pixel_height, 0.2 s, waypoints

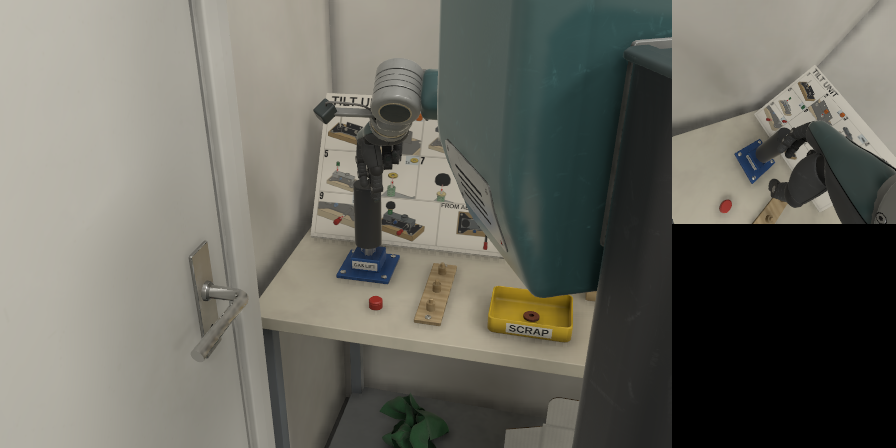R 42 460 1029, -1 100 4, -16 -4 99, 39, tips 15 20 124, 24 74 125, 6 74 125, -10 40 66, -21 39 59. Base. Camera 666, -2 46 89, 100 4 0

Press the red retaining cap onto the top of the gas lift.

R375242124499500500490t500503500i500497500m500497500r500500500l500500500 B500500500
